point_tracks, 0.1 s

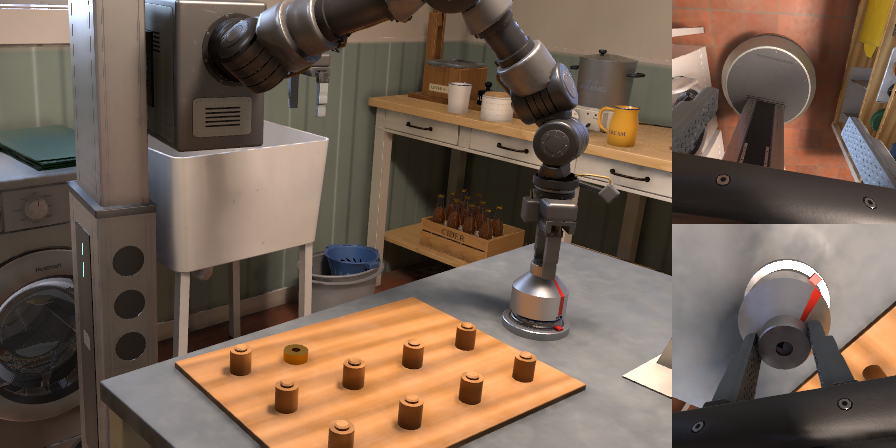R 341 69 1258, -5 95 29, 1 29 -96, 42. L -65 -258 1689, -5 95 30, 53 29 -80, 110. Base. Camera 536, 6 -95 -30
0: (552.7, 194.5, 1.223)
1: (538.2, 258.9, 1.287)
2: (548.2, 271.9, 1.228)
10: (307.8, 50.3, 1.653)
11: (320.6, 110.9, 1.637)
12: (291.2, 101.2, 1.741)
base: (0.000, 0.000, 0.000)

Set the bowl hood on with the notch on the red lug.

0: (552.5, 202.1, 1.224)
1: (538.1, 266.7, 1.285)
2: (546.5, 278.2, 1.235)
10: (309.2, 50.7, 1.652)
11: (321.8, 111.3, 1.637)
12: (292.3, 101.5, 1.741)
